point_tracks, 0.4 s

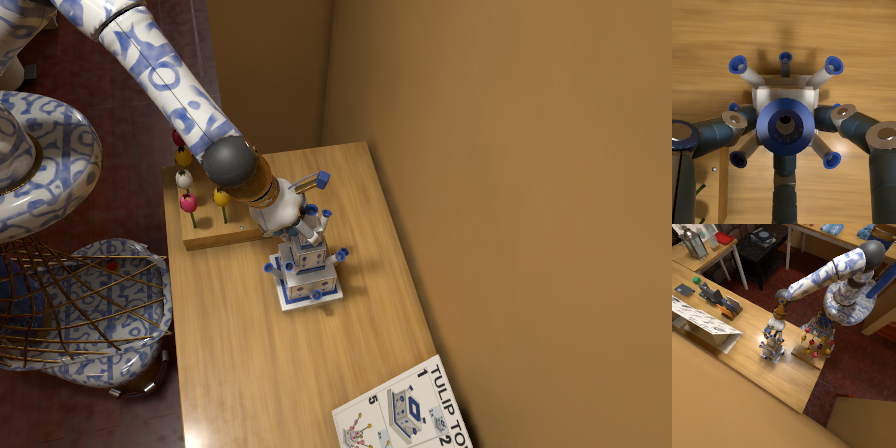R -65 7 923, 32 38 87, -22 92 -32, 31, tips 0 -30 146, 26 16 146, -8 6 139. Base. Camera 1794, 9 -51 -86
0: (270.6, 199.6, 0.819)
1: (302.6, 214.2, 0.931)
2: (295.9, 240.2, 0.915)
3: (0.000, -0.030, 0.146)
4: (0.026, 0.016, 0.146)
5: (-0.008, 0.006, 0.139)
base: (0.000, 0.000, 0.000)

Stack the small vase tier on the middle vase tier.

0: (268.4, 197.9, 0.811)
1: (302.0, 208.6, 0.926)
2: (293.0, 243.4, 0.905)
3: (0.000, -0.039, 0.146)
4: (0.034, 0.020, 0.146)
5: (-0.025, 0.014, 0.143)
